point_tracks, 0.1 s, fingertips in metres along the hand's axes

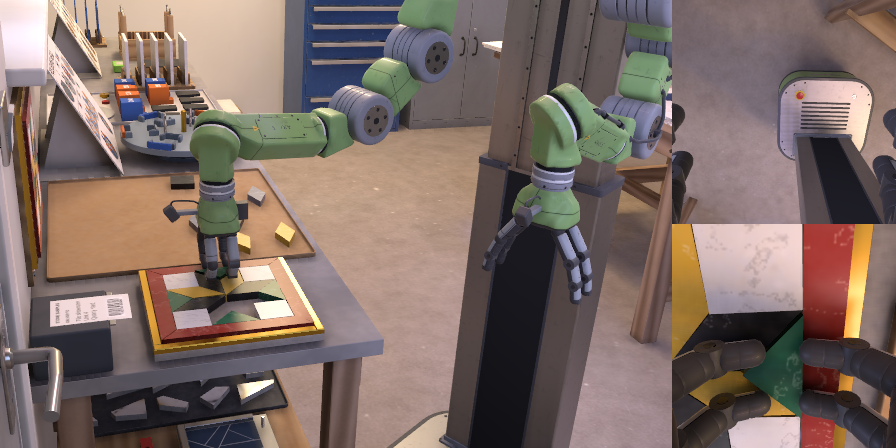R -210 88 1412, -5 91 41, -31 -40 86, 19, tips 19 -18 130, 18 17 130, -18 17 130, -18 -17 131. L 308 79 1225, -5 92 40, -76 -29 58, 126, tips 18 74 147, 18 -74 147, -18 -74 147, -18 74 147. Base. Camera 682, 5 -92 -40
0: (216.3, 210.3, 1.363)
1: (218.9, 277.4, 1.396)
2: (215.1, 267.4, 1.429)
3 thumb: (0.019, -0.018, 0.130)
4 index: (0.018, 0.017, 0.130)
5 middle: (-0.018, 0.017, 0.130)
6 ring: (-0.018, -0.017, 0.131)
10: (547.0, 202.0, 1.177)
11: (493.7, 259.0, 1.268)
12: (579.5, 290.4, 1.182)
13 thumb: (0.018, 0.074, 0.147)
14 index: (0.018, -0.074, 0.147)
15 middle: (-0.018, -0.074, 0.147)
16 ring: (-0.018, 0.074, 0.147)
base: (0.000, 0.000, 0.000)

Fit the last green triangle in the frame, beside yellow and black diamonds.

0: (216.7, 210.2, 1.364)
1: (219.1, 277.2, 1.396)
2: (215.3, 267.3, 1.429)
3 thumb: (0.019, -0.019, 0.130)
4 index: (0.018, 0.018, 0.130)
5 middle: (-0.018, 0.018, 0.130)
6 ring: (-0.018, -0.018, 0.131)
10: (547.0, 202.0, 1.177)
11: (493.6, 258.9, 1.268)
12: (579.3, 290.4, 1.182)
